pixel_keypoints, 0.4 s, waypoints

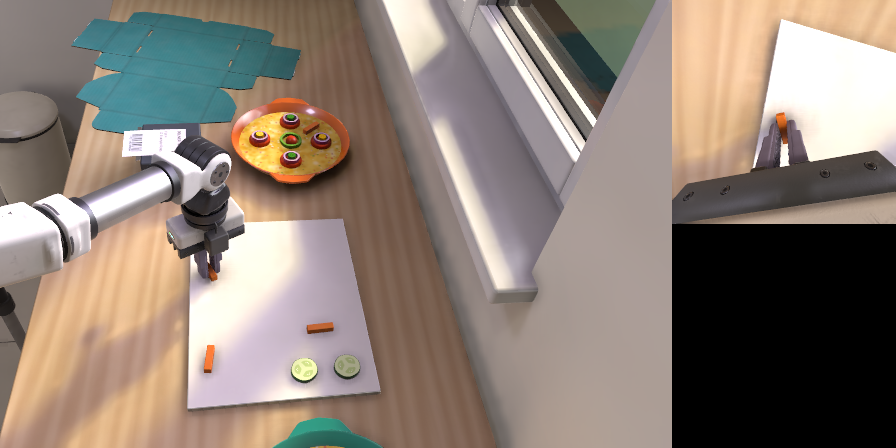R -211 72 1008, -10 70 70, 81 -35 47, 11. Base. Camera 815, 10 -69 -71

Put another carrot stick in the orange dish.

R378432500375517501388509499 B500500500
